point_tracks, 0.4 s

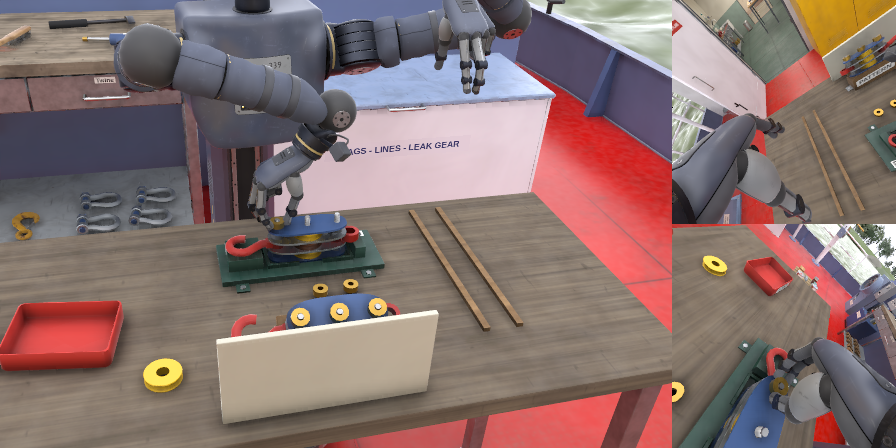R -106 -9 1196, -4 84 54, -96 11 -25, 17, tips 17 31 124, 24 62 125, 6 62 125, -10 42 56, -22 42 51. L 211 -265 1178, -4 84 54, -36 -52 78, 96, tips 15 12 123, 23 -106 124, 6 -106 125, -10 -40 66, -21 -39 60. Base. Camera 734, 4 -84 -54
0: (275.9, 158.7, 1.132)
1: (286.4, 217.1, 1.201)
2: (266.3, 219.3, 1.192)
3: (0.017, 0.031, 0.124)
4: (0.024, 0.062, 0.125)
5: (0.006, 0.062, 0.125)
6: (-0.010, 0.042, 0.056)
7: (-0.022, 0.042, 0.051)
10: (463.5, 4.8, 1.114)
11: (438.1, 63.0, 1.224)
12: (470.5, 85.3, 1.133)
13: (0.015, 0.012, 0.123)
14: (0.023, -0.106, 0.124)
15: (0.006, -0.106, 0.125)
16: (-0.010, -0.040, 0.066)
17: (-0.021, -0.039, 0.060)
base: (0.000, 0.000, 0.000)

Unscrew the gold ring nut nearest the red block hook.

0: (275.6, 158.7, 1.132)
1: (278.9, 215.5, 1.205)
2: (272.9, 221.1, 1.188)
3: (0.016, 0.057, 0.113)
4: (0.022, 0.050, 0.121)
5: (0.006, 0.049, 0.119)
6: (-0.011, 0.042, 0.057)
10: (463.0, 4.8, 1.114)
11: (437.7, 63.0, 1.224)
12: (470.1, 85.3, 1.133)
16: (-0.010, -0.041, 0.066)
